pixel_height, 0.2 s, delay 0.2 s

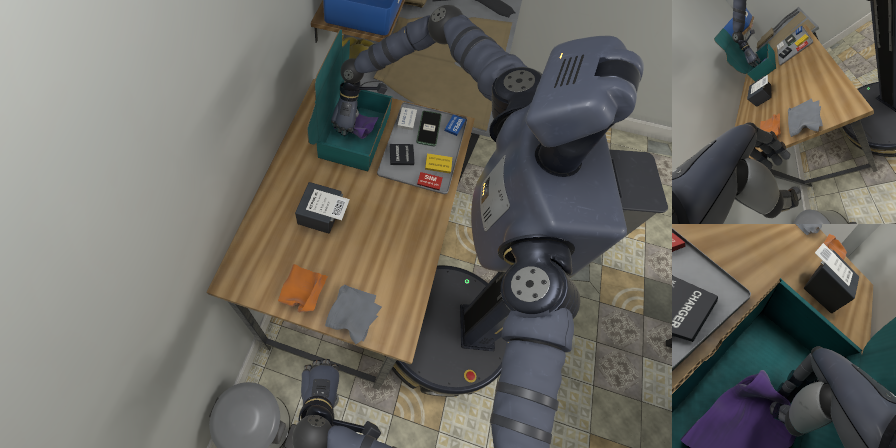R 35 1184 979, 8 97 24, -31 25 -92, 0, tips 16 31 124, 18 46 124, 3 46 125, -12 47 122, -27 49 110. L -28 1024 120, -1 100 0, -8 0 -100, 38, tips 15 -20 125, 21 -73 125, 4 -73 126, -13 -73 121, -28 -76 109. Base. Camera 1217, -1 89 46, 100 1 0

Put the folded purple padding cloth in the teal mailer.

R349131029500500500499t502521493i501488495m501495498r500501500l499501500 L328388193500500500501t500500500i500500500m500500500r500500500l500500500 B500500500
